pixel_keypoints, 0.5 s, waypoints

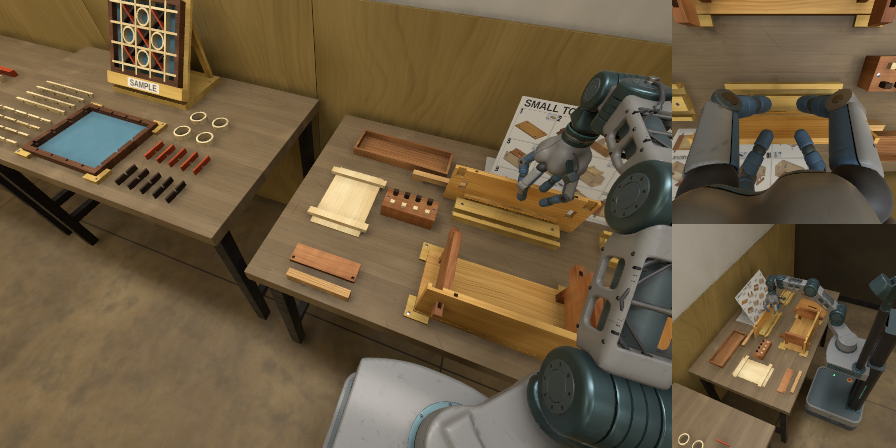R 502 -84 754, -1 59 81, -39 -75 54, 51, tips 0 -35 157, 36 0 157, 0 35 157, -35 0 157. Base. Head 22 54. Camera 1544, 0 -59 -81

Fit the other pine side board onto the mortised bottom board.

R721372568703439562684413559t500500500i500500500m500500500r500500500 B500500500 E498500
